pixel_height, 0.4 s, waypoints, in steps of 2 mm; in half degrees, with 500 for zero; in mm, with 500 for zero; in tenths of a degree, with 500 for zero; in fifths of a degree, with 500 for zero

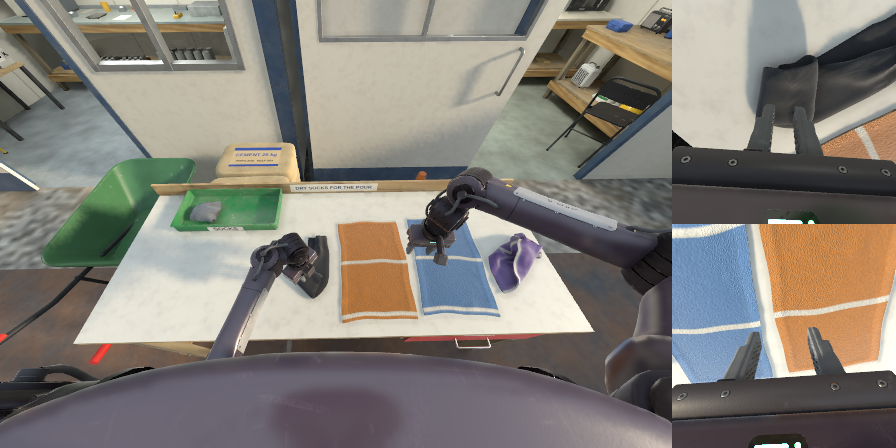R 254 609 334, 0 100 9, -100 -1 4, 50. L -107 736 306, 4 100 5, 58 -6 81, 20. Base. Head 0 54. Camera 1639, 0 81 58, 100 0 0

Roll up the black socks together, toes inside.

R417250514 L297284451523510482500 B500500500
